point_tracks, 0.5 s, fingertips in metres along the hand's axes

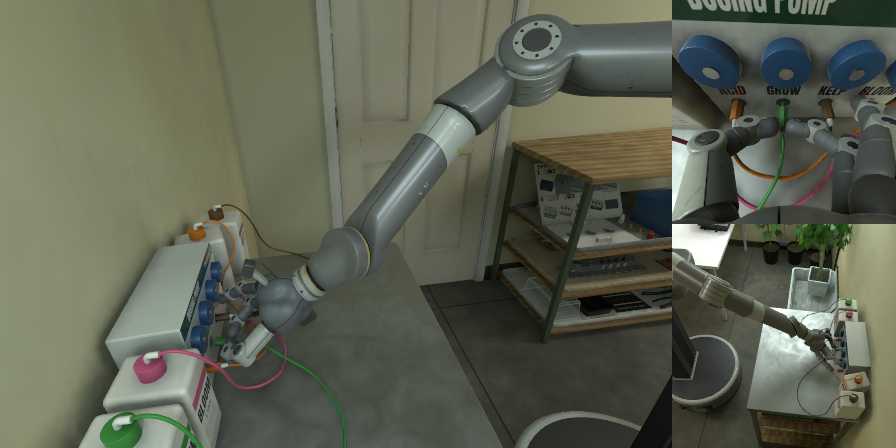R -192 208 624, -78 58 22, -10 -46 88, 7, tips 0 -18 159, 30 94 176, 0 12 161, -30 97 175. Camera 509, -6 -88 -47
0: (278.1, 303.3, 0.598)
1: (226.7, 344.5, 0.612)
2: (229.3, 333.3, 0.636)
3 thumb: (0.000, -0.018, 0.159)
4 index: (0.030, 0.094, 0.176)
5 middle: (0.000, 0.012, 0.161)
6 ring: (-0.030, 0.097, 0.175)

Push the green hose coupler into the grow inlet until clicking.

0: (280.9, 307.2, 0.604)
1: (222.2, 340.6, 0.611)
2: (224.1, 332.2, 0.628)
3 thumb: (0.000, 0.001, 0.148)
5 middle: (0.000, -0.015, 0.142)
6 ring: (-0.030, 0.094, 0.177)
